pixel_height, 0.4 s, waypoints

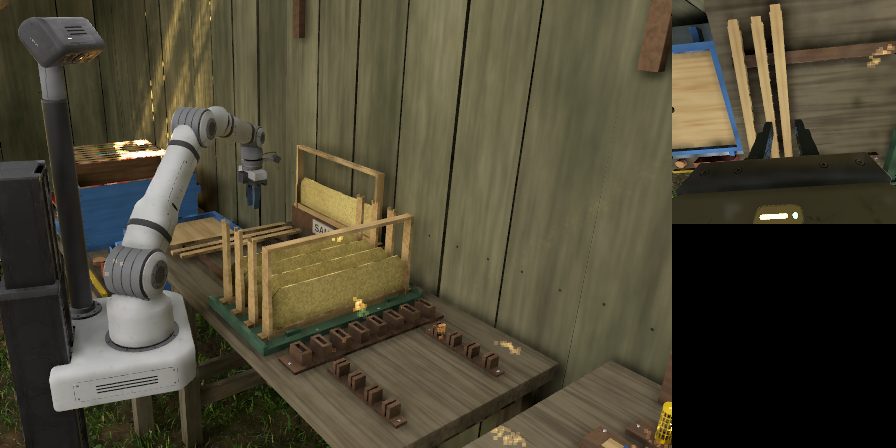R -256 597 1799, 0 100 0, 59 0 -81, 31. Base. Camera 748, 1 34 94, 100 -3 0

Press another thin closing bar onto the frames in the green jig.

R244231056500500500500 B500500500
